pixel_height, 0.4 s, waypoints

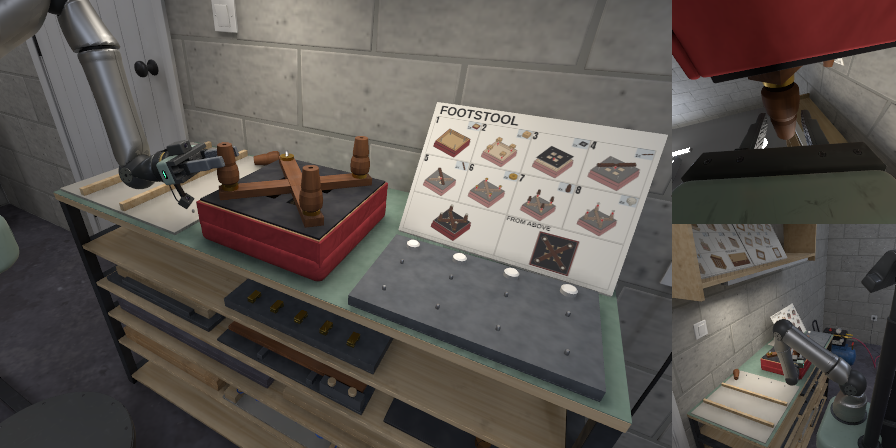R -215 272 720, 93 -26 -24, 25 -1 97, 48. Base. Camera 457, 1 51 86, 100 -2 0

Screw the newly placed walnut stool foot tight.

R224156186508500533500 B500500500
